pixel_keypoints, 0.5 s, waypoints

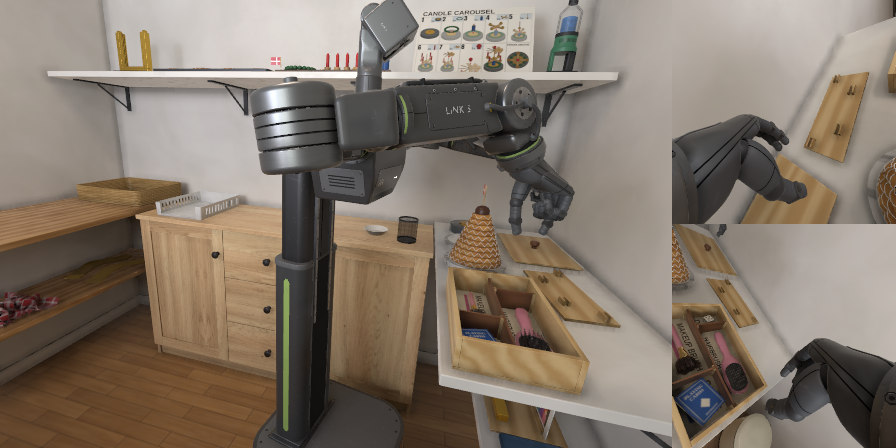R 315 7 542, -5 96 28, 99 1 14, 21, tips 12 16 104, 12 62 105, 5 37 62, -8 34 55, -18 33 50. L 627 -47 1087, -5 96 27, -73 -22 65, 52, tips 12 -7 105, 20 -72 106, 5 -71 105, -9 -34 55, -18 -33 50. Base. Camera 422, 4 -96 -27

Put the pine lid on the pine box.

R709392499681504500703505500t500499500i500500500m500500500r500500500l500500500 L706419571689470551707471590t500500500i500500500m500500500r500500500l500500500 B500500500
